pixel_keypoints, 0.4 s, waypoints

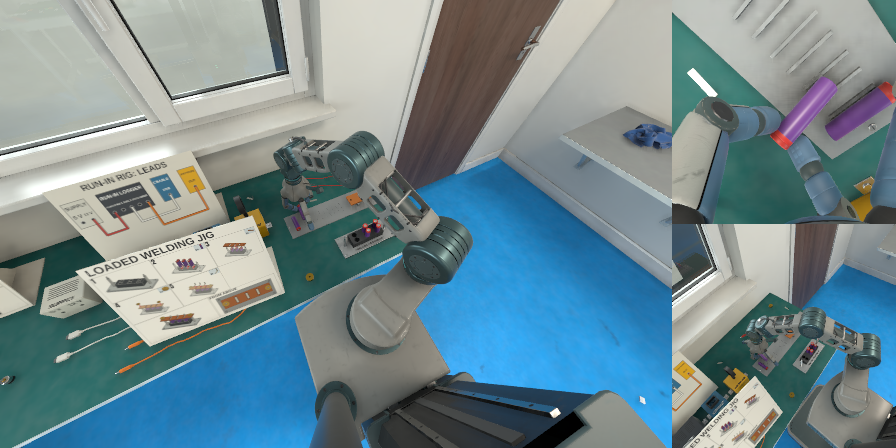R -150 -73 917, -1 52 86, -88 39 -25, 16, tips 0 -17 157, 122 0 140, 0 17 157, -121 0 141. Base. Head -23 57. Camera 774, 0 -54 -84

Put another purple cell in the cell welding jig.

R460442467467472468462474471t500501499i500500500m500497499r500500500 E500500
